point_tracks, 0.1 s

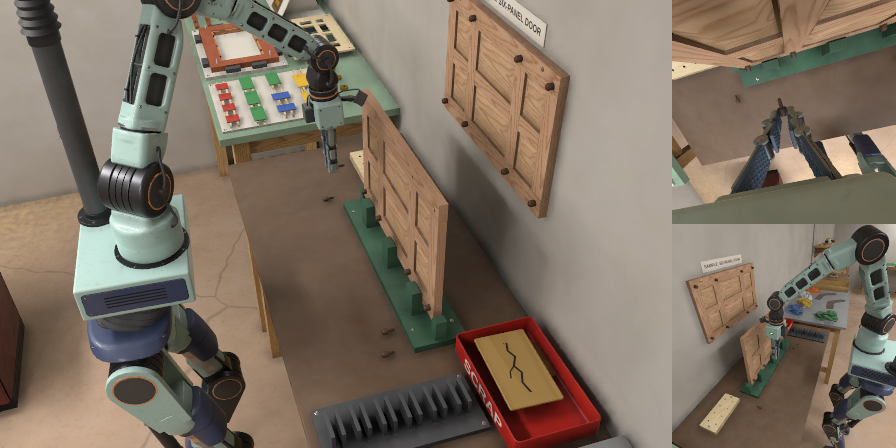R -10 -146 1706, 9 77 64, 27 60 -76, 12. Base. Camera 1953, -5 -79 -62
0: (325.8, 117.9, 1.630)
1: (328.9, 157.8, 1.718)
2: (332.5, 165.0, 1.694)
base: (0.000, 0.000, 0.000)

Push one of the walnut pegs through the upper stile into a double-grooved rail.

0: (333.5, 101.8, 1.586)
1: (337.3, 145.1, 1.670)
2: (339.6, 149.5, 1.654)
